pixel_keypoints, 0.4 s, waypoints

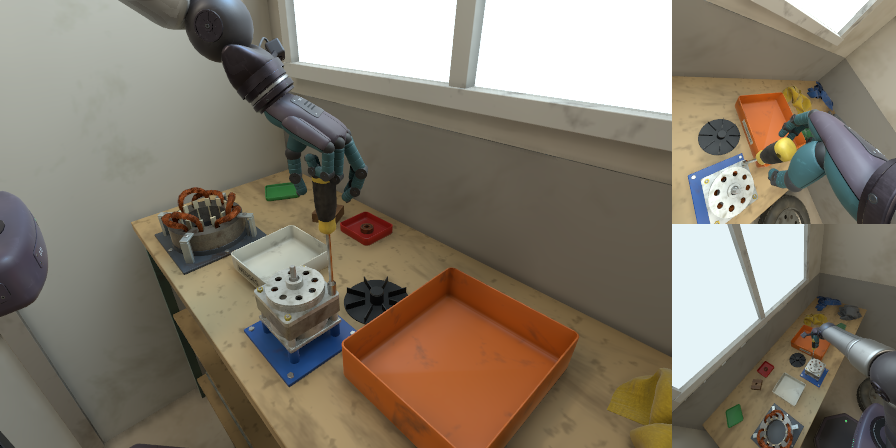R -16 -51 540, 2 85 52, 98 9 -18, 52, tips 15 13 124, 24 80 125, 6 81 125, -10 40 66, -22 39 60. Base. Camera 1360, -5 -86 -51

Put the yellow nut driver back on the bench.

R483312498464449461513432531t500500500i500500500m500500500r500500500l501500499 B500500500
